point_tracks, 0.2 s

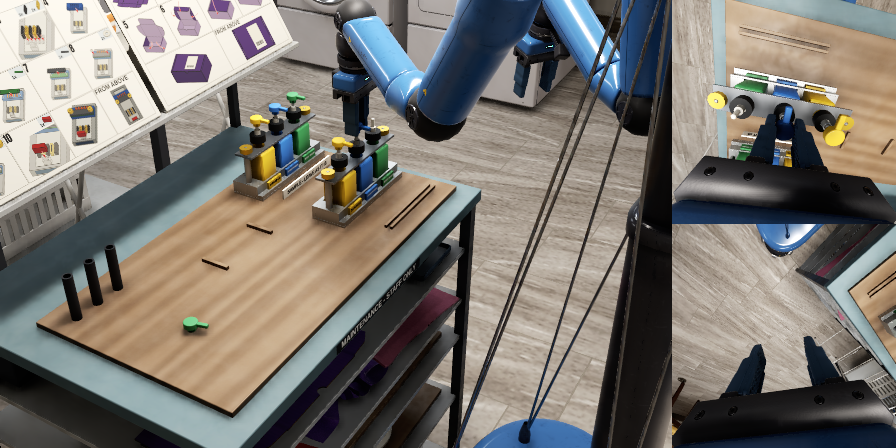R 409 -286 1797, -3 75 66, -92 24 -32, 53. L 40 -196 1729, 2 84 54, -53 47 -71, 24. Base. Camera 941, -3 -84 -54
0: (542.4, 34.1, 1.718)
1: (546.3, 82.5, 1.809)
2: (516.6, 89.1, 1.786)
10: (354.6, 68.9, 1.665)
11: (349.5, 129.4, 1.713)
12: (360.7, 120.9, 1.745)
base: (0.000, 0.000, 0.000)

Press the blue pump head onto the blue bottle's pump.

0: (541.7, 33.9, 1.719)
1: (545.7, 82.3, 1.810)
2: (516.1, 89.0, 1.786)
10: (354.3, 70.4, 1.667)
11: (350.4, 130.0, 1.718)
12: (359.4, 123.2, 1.743)
